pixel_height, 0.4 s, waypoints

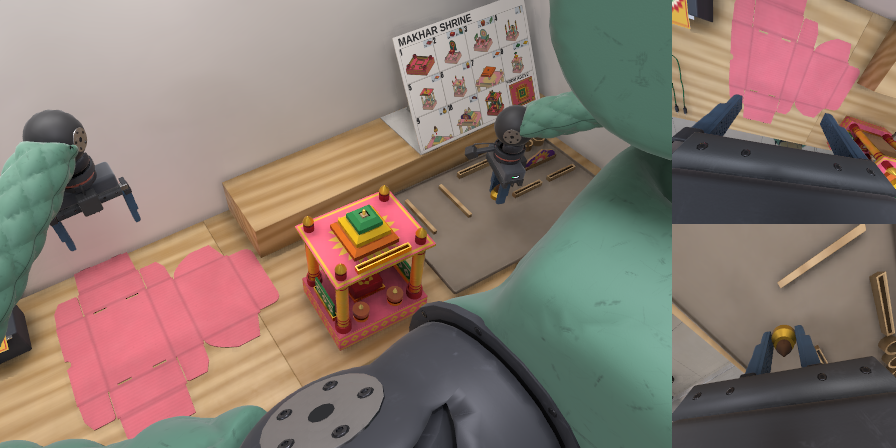R 361 957 956, 0 100 1, -18 -1 98, 31. L -453 724 661, 0 100 0, 83 0 56, 110. Base. Camera 1043, -3 74 67, 100 4 0

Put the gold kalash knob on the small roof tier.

R473190150500448500469 L102228318 B500500500
